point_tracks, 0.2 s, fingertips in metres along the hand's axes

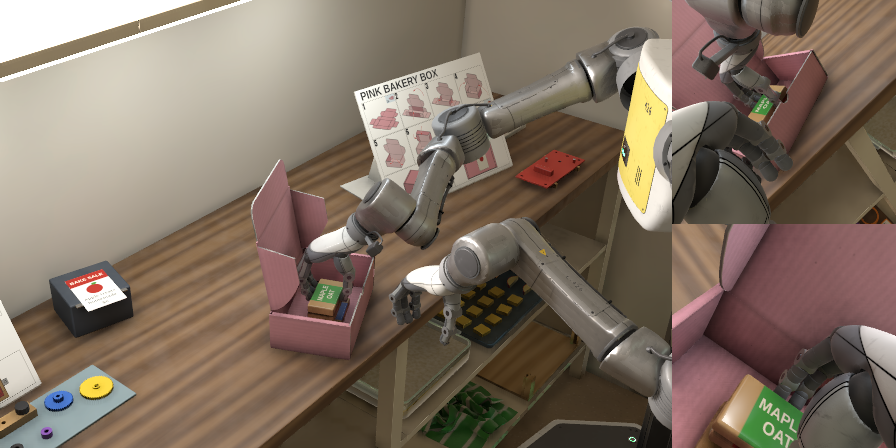R -19 133 1728, -1 85 52, -97 -13 19, 48, tips 13 18 134, 25 81 135, 7 82 135, -11 81 131. L 159 171 1526, -2 86 52, 65 41 -65, 64, tips 12 -11 133, 25 -91 135, 6 -91 136, -11 -91 131. Base. Camera 1063, 2 -86 -52
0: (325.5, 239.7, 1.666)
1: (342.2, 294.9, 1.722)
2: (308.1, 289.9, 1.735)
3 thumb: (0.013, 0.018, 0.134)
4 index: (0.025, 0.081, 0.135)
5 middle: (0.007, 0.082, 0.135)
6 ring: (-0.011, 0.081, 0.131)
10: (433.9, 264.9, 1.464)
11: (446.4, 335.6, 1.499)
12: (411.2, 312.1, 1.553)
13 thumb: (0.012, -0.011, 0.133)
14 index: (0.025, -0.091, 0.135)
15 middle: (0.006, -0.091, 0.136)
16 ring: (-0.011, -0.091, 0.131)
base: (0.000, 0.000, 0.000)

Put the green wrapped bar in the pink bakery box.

0: (325.9, 241.2, 1.667)
1: (338.6, 295.9, 1.724)
2: (311.9, 291.9, 1.734)
3 thumb: (0.012, 0.027, 0.133)
4 index: (0.024, 0.076, 0.135)
5 middle: (0.007, 0.080, 0.135)
6 ring: (-0.011, 0.080, 0.131)
10: (433.9, 265.1, 1.464)
11: (446.4, 335.8, 1.499)
12: (411.2, 312.3, 1.553)
13 thumb: (0.012, -0.012, 0.134)
15 middle: (0.006, -0.090, 0.135)
16 ring: (-0.011, -0.092, 0.131)
